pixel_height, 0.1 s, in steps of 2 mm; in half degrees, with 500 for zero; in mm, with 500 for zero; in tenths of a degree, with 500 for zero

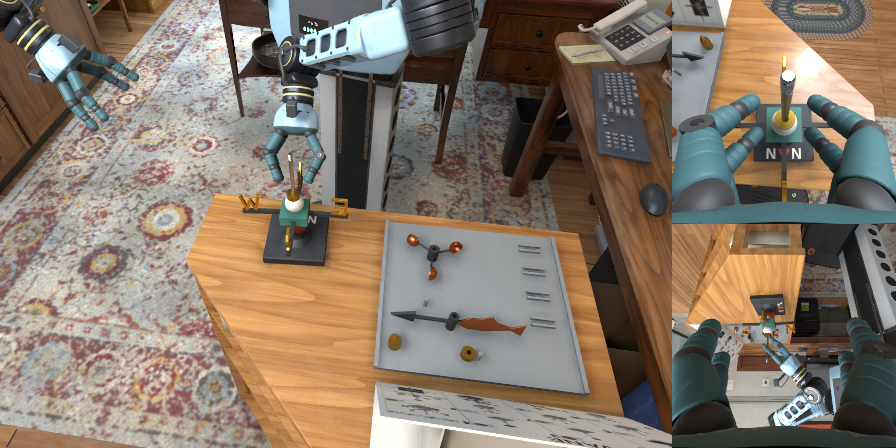R -419 516 763, 64 76 -9, 13 0 99, 112, tips 19 -66 131, 19 66 131, -19 66 131, -19 -66 131. L -76 617 664, -6 71 -70, -100 0 8, 42, tips 19 29 131, 19 -30 131, -19 -29 131, -19 29 132. Base. Camera 1584, 1 75 66, 100 -1 0

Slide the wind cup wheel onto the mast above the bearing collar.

R111098534500500500500i500500500m500500500r500500500 L293166489500500500499t500501500m500500500r500500499
